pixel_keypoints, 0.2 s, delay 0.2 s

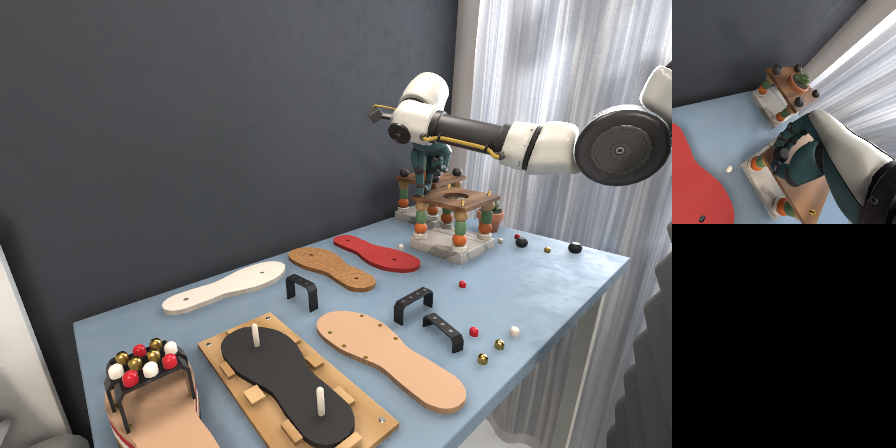R 199 -82 812, 5 94 33, 40 -32 86, 18, tips 16 28 124, 24 60 126, 7 62 125, -10 43 56, -22 42 51. Base. Camera 346, -4 -94 -33

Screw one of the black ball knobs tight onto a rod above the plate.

R587364500581446515591443485t500514496i498492498m499492497r500500500l501500500
